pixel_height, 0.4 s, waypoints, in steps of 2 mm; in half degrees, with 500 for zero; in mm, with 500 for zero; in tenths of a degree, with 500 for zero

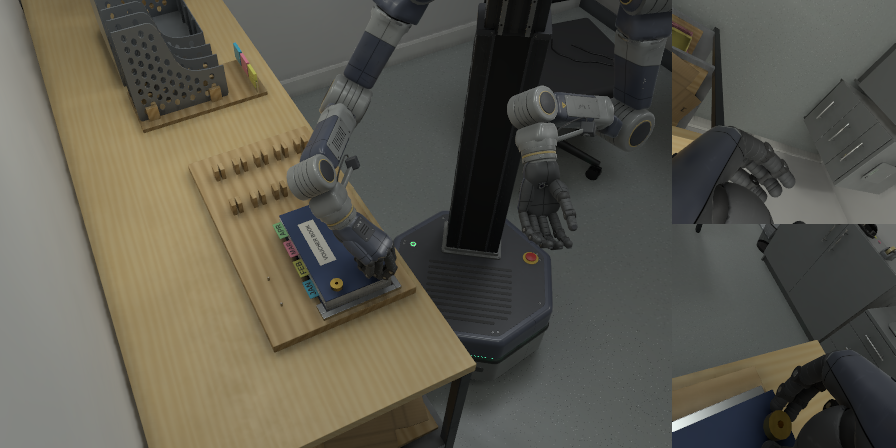R 35 1001 763, -1 100 0, 88 1 -48, 24, tips 15 28 125, 24 67 126, 7 67 125, -10 41 66, -22 39 60. L 371 863 722, 16 -2 -99, 6 -100 3, 30, tips 15 -24 124, 21 -69 126, 4 -69 125, -13 -70 122, -28 -72 109. Base. Camera 1843, -3 75 66, 100 3 0

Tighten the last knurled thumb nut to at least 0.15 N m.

R372266421501462499480t501512497i500494498m499495498r500500498l501501498 L567233490500500500501t500500500i500500500m500500500r500500500l500500500 B500500500
